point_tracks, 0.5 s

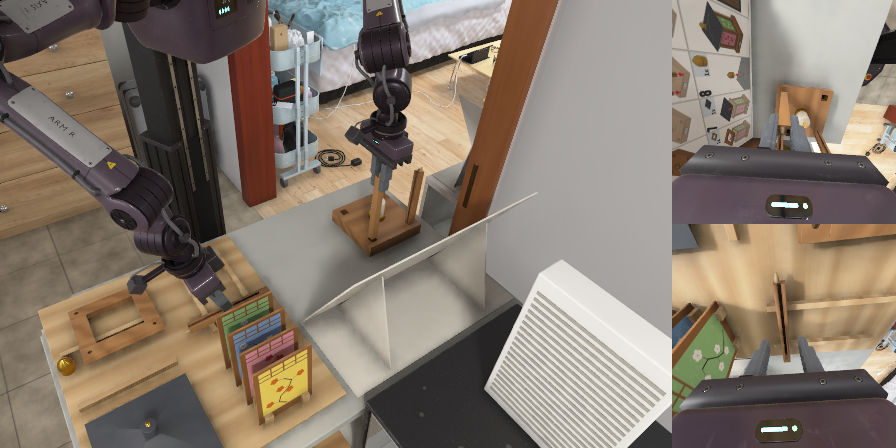R -220 136 931, 24 57 78, -58 -57 59, 40. L 91 -87 1023, -5 74 67, -57 -57 59, 16. Base. Camera 814, 4 -74 -67
0: (188.4, 262.5, 0.837)
1: (225.3, 305.5, 0.913)
2: (211.5, 284.7, 0.948)
10: (385.8, 131.2, 0.943)
11: (373.5, 176.9, 1.034)
12: (384.2, 185.8, 1.013)
base: (0.000, 0.000, 0.000)

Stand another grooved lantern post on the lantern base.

0: (188.3, 262.5, 0.837)
1: (225.3, 305.6, 0.913)
2: (211.4, 284.7, 0.948)
10: (385.2, 136.4, 0.953)
11: (375.3, 183.1, 1.039)
12: (381.4, 188.3, 1.027)
